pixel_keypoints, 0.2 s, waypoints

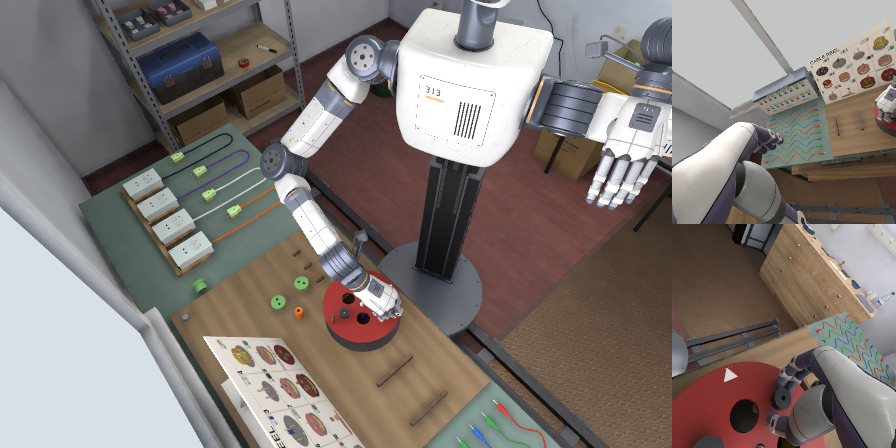R 119 217 1162, 5 58 81, 92 29 -27, 31, tips 15 23 125, 23 69 125, 6 70 125, -10 40 65, -22 39 59. L 462 -87 775, 7 58 81, 46 -74 49, 96, tips 15 12 123, 21 -106 124, 4 -106 125, -13 -107 122, -28 -104 102. Base. Camera 1177, -7 -58 -81

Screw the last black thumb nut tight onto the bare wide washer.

R546590499535624493554620505t500500500i500500500m500500500r500500501l500500500 L796345500767391500757459500
